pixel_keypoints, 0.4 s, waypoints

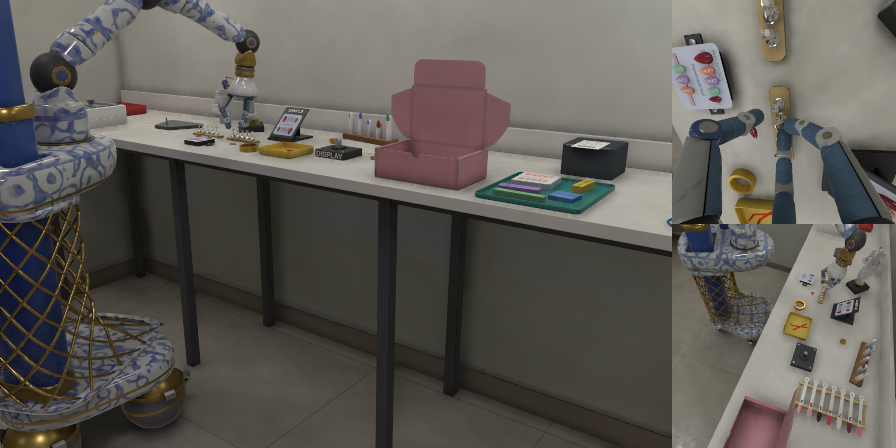R -298 -306 1985, -13 96 26, 95 4 32, 18, tips 0 -34 147, 7 5 147, -7 4 147. Base. Camera 1153, -1 -95 -30

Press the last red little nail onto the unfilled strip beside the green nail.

R410285499402343497410344497t500500500i499500500m499500500 B500500500
